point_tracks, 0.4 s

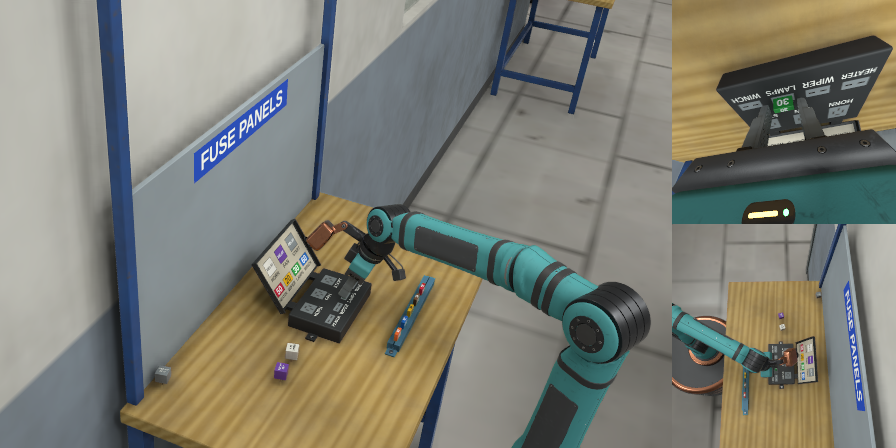R 29 151 1938, -41 68 61, -38 48 -79, 37. Camera 2108, 9 -83 -55
0: (368.8, 253.2, 1.865)
1: (351.2, 279.7, 1.961)
2: (342.5, 292.6, 1.916)

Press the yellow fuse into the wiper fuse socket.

0: (397.8, 247.0, 1.841)
1: (378.9, 274.4, 1.937)
2: (370.8, 287.3, 1.892)
